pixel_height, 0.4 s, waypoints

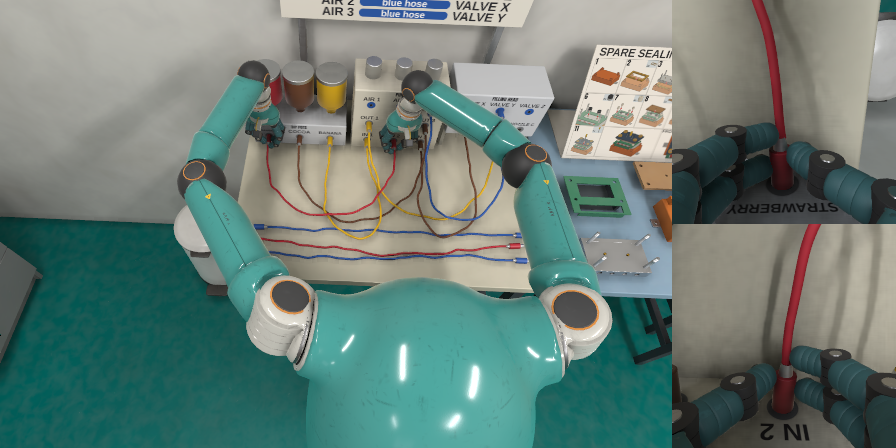R 183 910 789, -7 99 11, -99 -6 -11, 9, tips 0 -14 146, 12 12 147, -12 14 147. L -172 913 806, 1 100 7, -99 0 12, 6, tips 0 10 143, 12 -11 145, -12 -14 146. Base. Camera 951, 2 86 51, 100 -2 0

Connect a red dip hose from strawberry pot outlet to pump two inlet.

R394145041500500500498t500499500i500492499m500500499 L266140038500500500494t500477487i500520491m500521490 B500500500
